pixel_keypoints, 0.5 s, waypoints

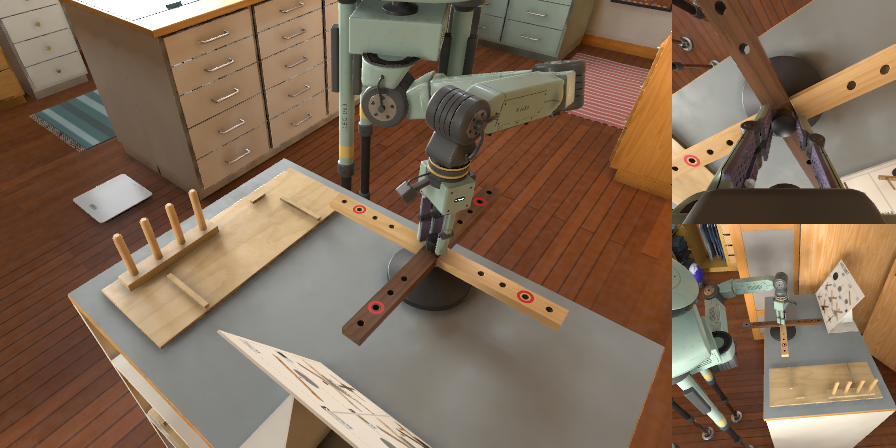R 180 25 824, 2 74 67, 36 62 -70, 30. Base. Camera 685, -2 -74 -67

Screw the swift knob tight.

R607441499605510493590529507 B500500500
